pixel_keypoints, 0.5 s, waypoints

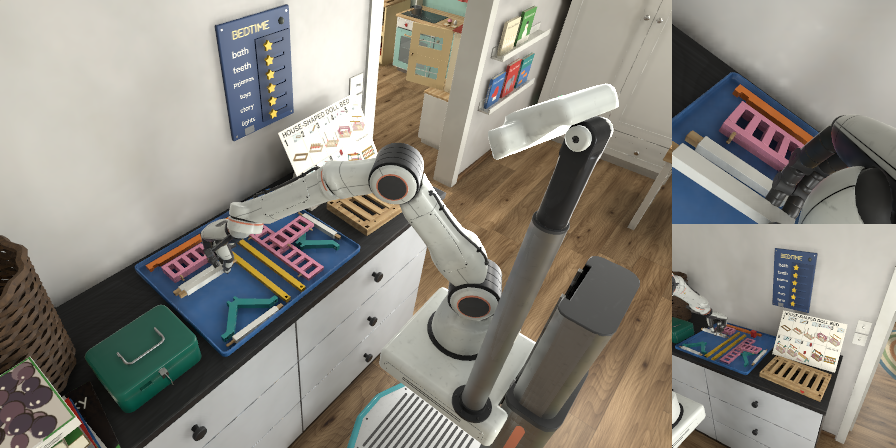R -336 122 1376, -1 74 67, -72 -48 51, 12, tips 22 50 176, 33 83 178, 9 83 178, -14 61 80, -31 59 72. Base. Camera 1086, 2 -75 -67

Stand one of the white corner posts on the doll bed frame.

R400483538408525545405519540t503528490i498486494m499487493r500500500l501500501
